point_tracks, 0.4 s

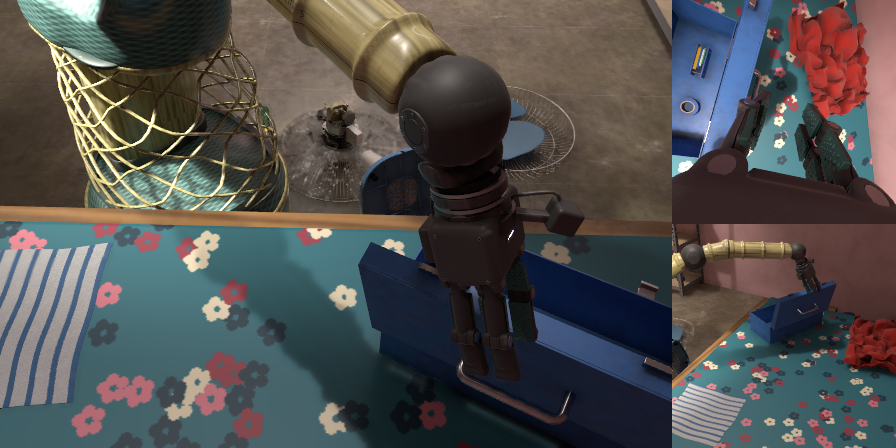R 153 109 631, 26 86 44, -49 51 -71, 44. Camera 893, 0 -67 -74
0: (476.7, 230.3, 0.578)
1: (508.7, 318.7, 0.654)
2: (487.3, 362.0, 0.609)

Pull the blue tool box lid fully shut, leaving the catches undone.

0: (477.6, 232.1, 0.579)
1: (510.7, 320.5, 0.654)
2: (489.3, 363.8, 0.608)
